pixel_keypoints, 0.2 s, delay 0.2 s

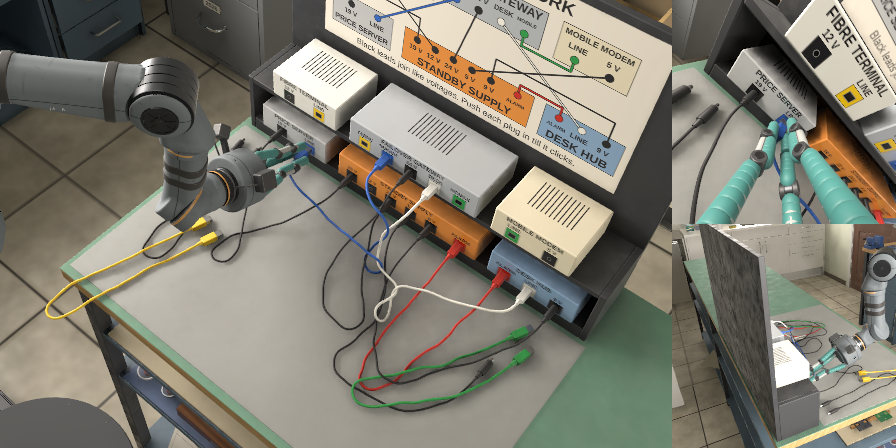R -72 -130 1600, 59 -33 74, 28 -78 -56, 16. Base. Camera 1257, 4 -60 -80

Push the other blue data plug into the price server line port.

R424416504463396501466383507 B500500500
